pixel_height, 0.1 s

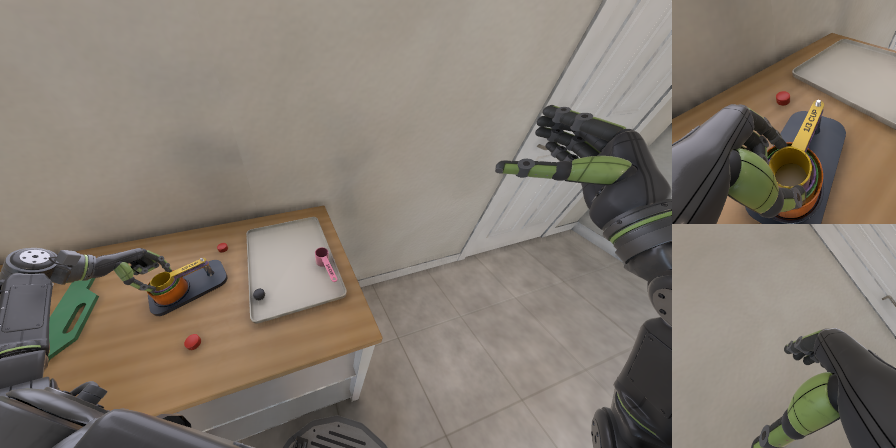R 261 120 300, -65 2 76, 70 -35 62, 96, tips 15 -12 123, 21 106 124, 4 106 125, -13 107 122, -28 104 102. L -490 534 365, 53 85 -9, -17 0 -99, 30, tips 15 -15 124, 14 -75 125, 6 -45 63, -10 -43 56, -21 -40 52. Base. Camera 620, 0 67 74, 100 0 0

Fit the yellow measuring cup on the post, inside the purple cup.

R529139500500500500500 L159277084500500501484t501485498i502514498m500500500r500500500l501500500 B500500500
